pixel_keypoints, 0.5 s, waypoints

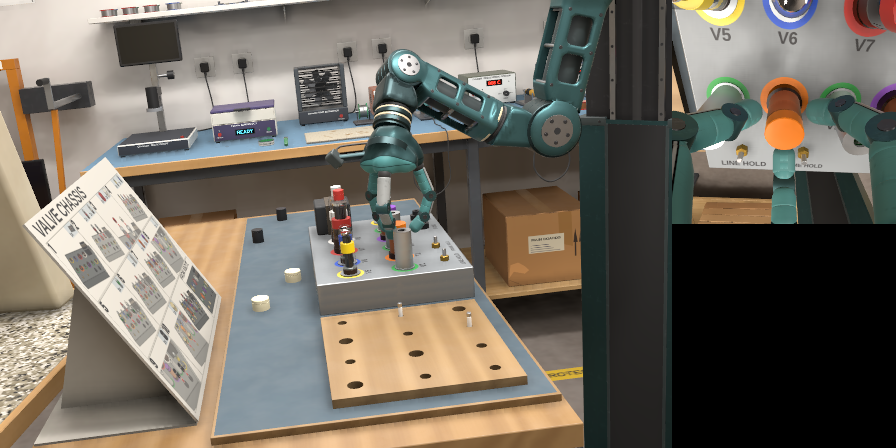R 99 2 1243, 10 96 26, 39 -28 88, 38, tips 0 -27 152, 24 14 153, -23 14 152. Base. Camera 452, -10 -96 -26

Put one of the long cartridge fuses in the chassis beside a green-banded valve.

R560359465562479470571468462t500506500i493496500m505497500 B500500500
